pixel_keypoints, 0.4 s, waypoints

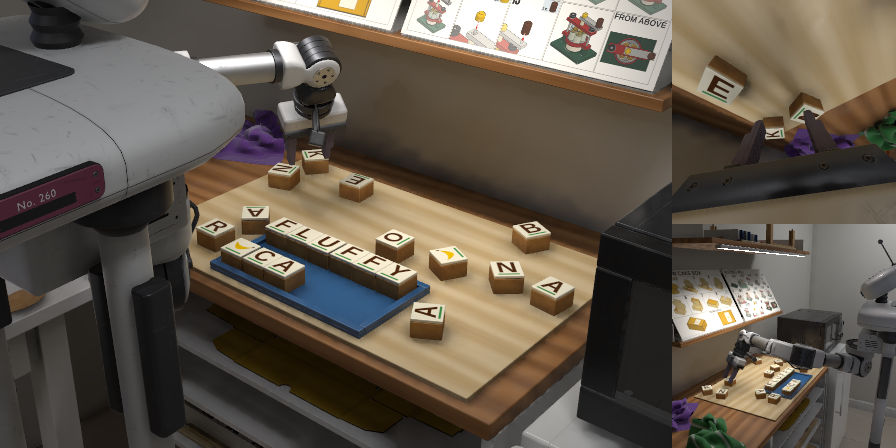R -49 -125 1769, -8 60 79, -95 20 -25, 54. Base. Camera 1624, 0 -89 -45

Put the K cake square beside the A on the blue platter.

R483318551497373551458378555 B500500500
